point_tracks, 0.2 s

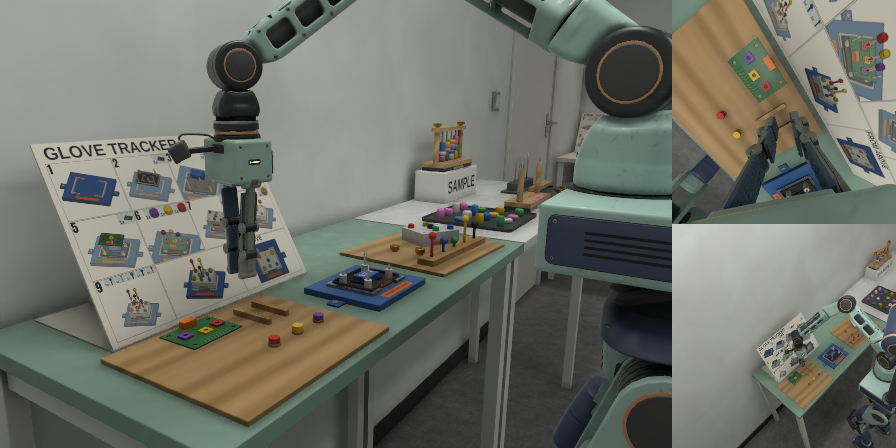R -141 56 839, 0 98 21, -62 -17 76, 22. Base. Camera 1147, 1 -98 -22
0: (237.3, 180.5, 0.813)
1: (247.4, 263.6, 0.823)
2: (233.4, 257.5, 0.855)
base: (0.000, 0.000, 0.000)

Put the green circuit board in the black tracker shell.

0: (202.4, 194.1, 0.781)
1: (215.2, 279.7, 0.794)
2: (196.7, 273.8, 0.820)
